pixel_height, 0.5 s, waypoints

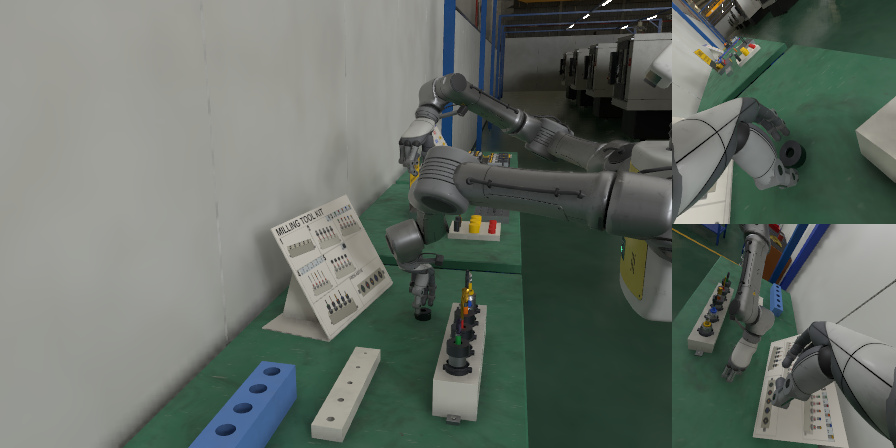R 213 272 1548, 0 100 0, -65 0 -76, 8, tips 17 34 123, 18 68 124, 7 47 80, -11 43 71. L 210 591 1416, 0 100 -1, -43 -1 -91, 55, tips 13 -15 134, 26 -86 135, 7 -87 135, -11 -44 71. Base. Camera 627, -1 25 97, 100 2 0

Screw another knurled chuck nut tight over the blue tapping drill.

R417173354500500500501t500500500i499500500m500500500r500500500 L422311016500500500499t501500500i500500500m500500500r500500500 B500500500
